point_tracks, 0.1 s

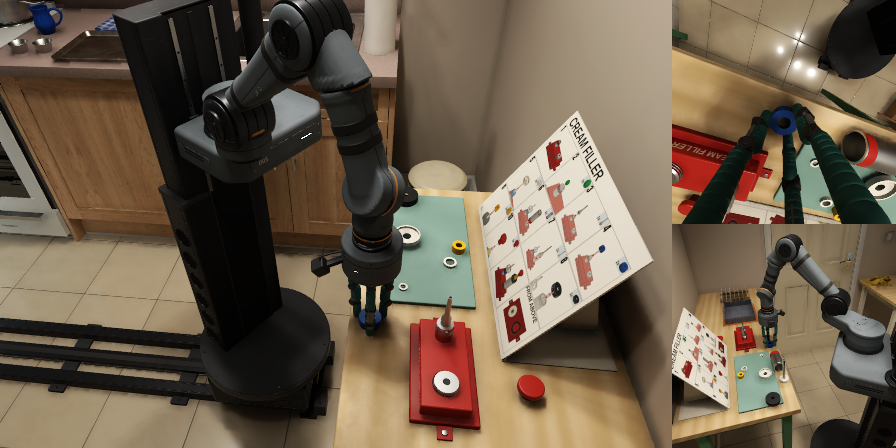R 64 173 919, 3 75 66, -83 -35 43, 39. Base. Camera 1615, -2 -75 -66
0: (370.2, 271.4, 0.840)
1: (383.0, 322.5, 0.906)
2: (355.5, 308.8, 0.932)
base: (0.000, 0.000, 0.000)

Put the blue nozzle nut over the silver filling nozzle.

0: (370.4, 266.7, 0.832)
1: (382.3, 318.0, 0.899)
2: (356.7, 305.5, 0.923)
